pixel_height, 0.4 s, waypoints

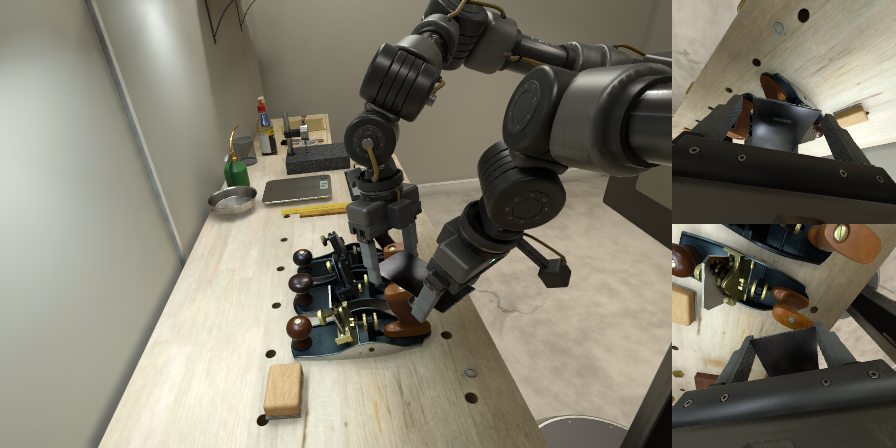R 58 381 507, 11 99 -13, 78 0 62, 72. L 123 376 424, -23 93 29, -79 0 -62, 100. Camera 543, -5 51 86, 100 9 0

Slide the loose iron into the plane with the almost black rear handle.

R385258164499501500490 L456296172500500500500
